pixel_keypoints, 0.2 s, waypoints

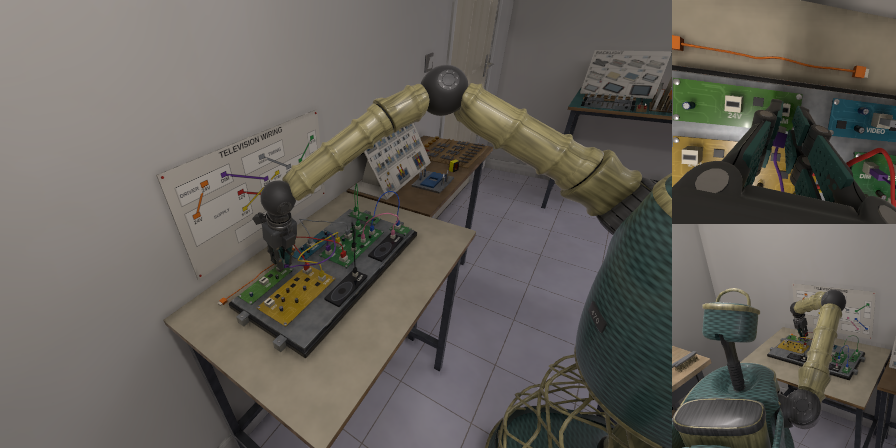R -161 102 1002, -8 72 69, 72 -43 54, 15. Base. Camera 718, -7 -83 -55

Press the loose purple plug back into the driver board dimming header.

R439503514442556503448548500 B500500500
